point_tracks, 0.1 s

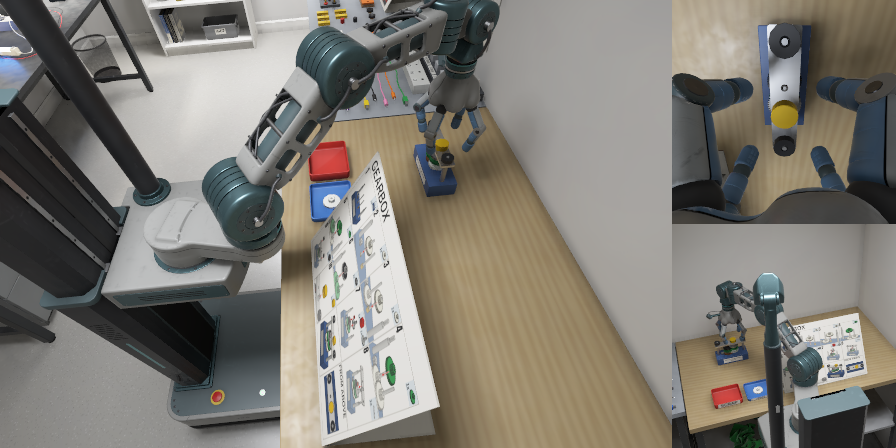R 256 -211 843, 5 60 79, 77 49 -42, 94, tips 0 -54 157, 56 0 157, 0 59 158, -56 0 157. Base. Camera 1553, -5 -60 -80
0: (453.6, 88.1, 0.747)
1: (421.9, 125.1, 0.867)
2: (465.0, 143.4, 0.819)
3: (0.000, -0.054, 0.157)
4: (0.056, 0.000, 0.157)
5: (0.000, 0.059, 0.158)
6: (-0.056, 0.000, 0.157)
base: (0.000, 0.000, 0.000)

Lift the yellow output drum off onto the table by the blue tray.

0: (453.4, 89.0, 0.749)
1: (425.6, 127.4, 0.864)
2: (460.7, 142.4, 0.824)
3: (0.000, -0.042, 0.157)
4: (0.044, 0.000, 0.157)
5: (0.000, 0.047, 0.158)
6: (-0.044, 0.000, 0.157)
